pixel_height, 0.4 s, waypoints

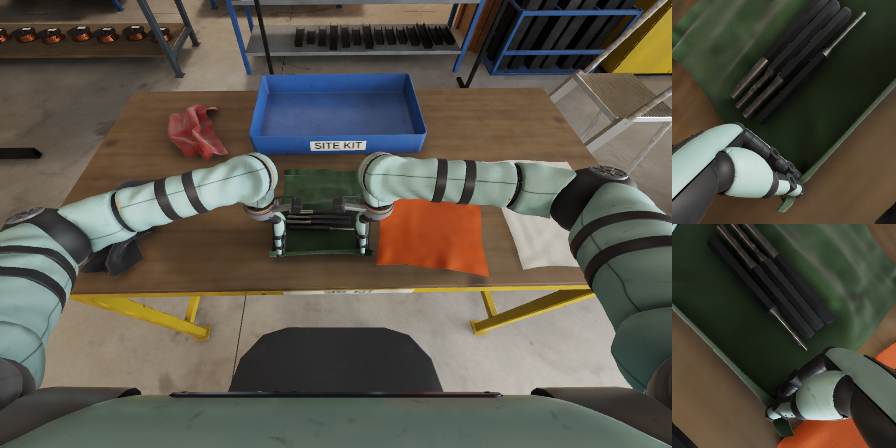R 60 531 250, -3 74 -67, -5 67 74, 0, tips 13 37 105, 18 44 106, 4 41 106. L -129 531 248, 2 74 -67, 0 -67 -74, 0, tips 13 -36 106, 19 -43 106, 3 -38 105. Base. Head 0 55. Camera 555, 0 86 51, 100 0 0

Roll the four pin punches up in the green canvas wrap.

R362247029500500500500t504536481i497478488m501488492 L277247029500500501500t504465482i496522488m502511493 B500500500
